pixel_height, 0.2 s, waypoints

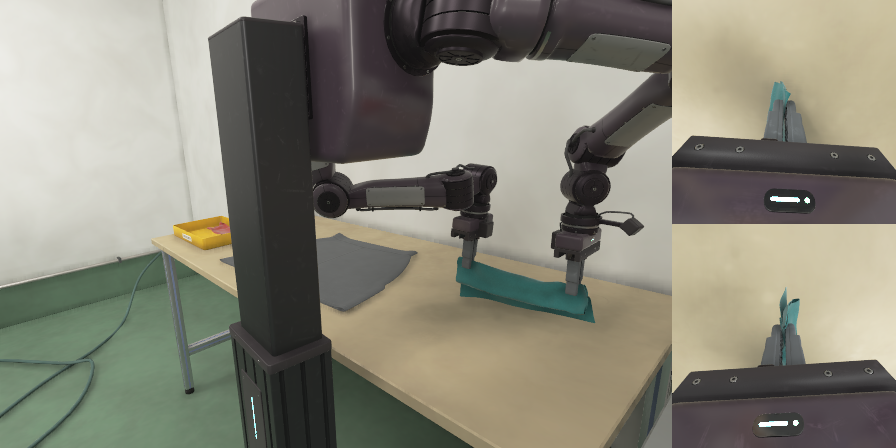R 465 348 761, -3 100 -2, -75 -3 -66, 4. L 308 348 938, -7 100 4, 74 3 68, 3. Base. Camera 455, -1 24 97, 100 5 0

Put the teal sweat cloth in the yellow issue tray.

R573278126500500500498 L467254126500500500498 B500500500
